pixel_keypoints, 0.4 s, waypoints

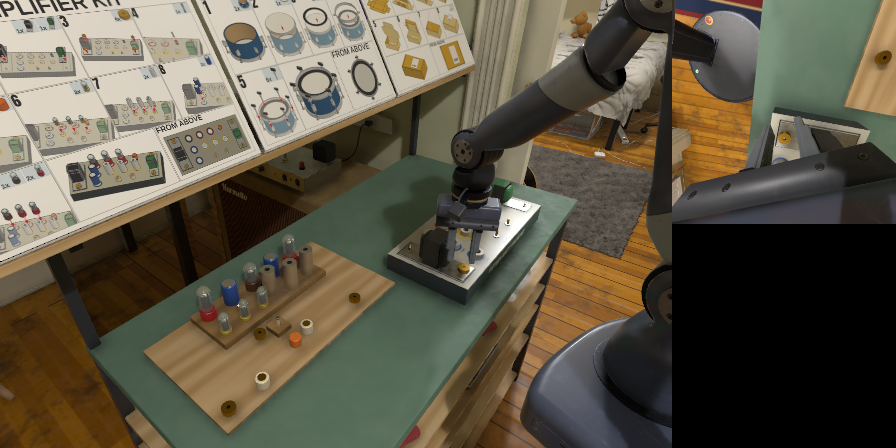R 247 62 851, 2 87 49, -97 -10 21, 30. Base. Camera 647, -2 -84 -54

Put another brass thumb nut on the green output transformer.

R577464486584538508565552469 B500501500
